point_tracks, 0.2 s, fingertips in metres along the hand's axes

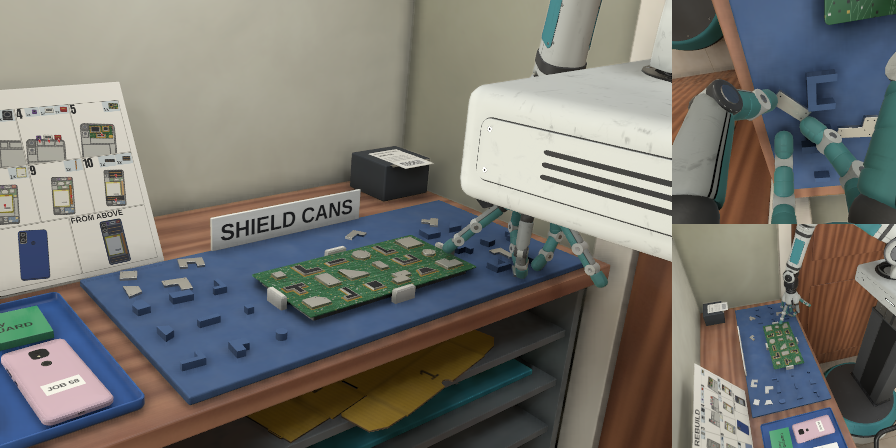R 291 61 1128, -5 93 35, 44 -30 85, 30, tips 0 -23 147, 113 -37 129, 14 19 147, -14 19 147, -113 -36 129. Base. Camera 474, 5 -93 -36
0: (536.2, 188.2, 1.085)
1: (521.1, 268.4, 1.106)
2: (528.2, 257.2, 1.149)
3 thumb: (0.000, -0.023, 0.147)
4 index: (0.113, -0.037, 0.129)
5 middle: (0.014, 0.019, 0.147)
6 ring: (-0.014, 0.019, 0.147)
7 little: (-0.113, -0.036, 0.129)
base: (0.000, 0.000, 0.000)

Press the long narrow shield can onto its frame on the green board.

0: (536.1, 188.8, 1.086)
1: (521.4, 268.2, 1.110)
2: (527.7, 258.4, 1.146)
3 thumb: (0.000, -0.019, 0.147)
5 middle: (0.011, 0.015, 0.147)
6 ring: (-0.011, 0.015, 0.147)
7 little: (-0.112, -0.036, 0.130)
